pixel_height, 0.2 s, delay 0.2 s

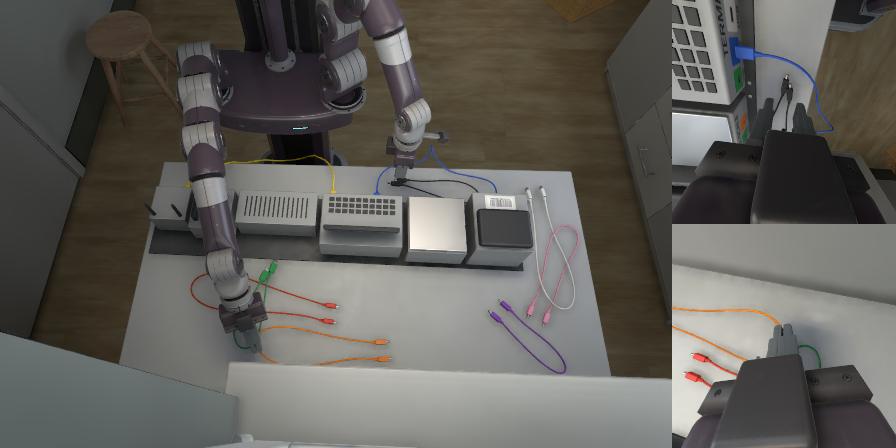R -206 1067 173, 20 77 -61, -94 -3 -34, 1. L 150 1043 628, -1 100 0, 13 0 99, 30. Base. Camera 1139, -2 91 41, 100 2 0

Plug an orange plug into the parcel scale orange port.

R258330154496504498499 L400167096 B500500500
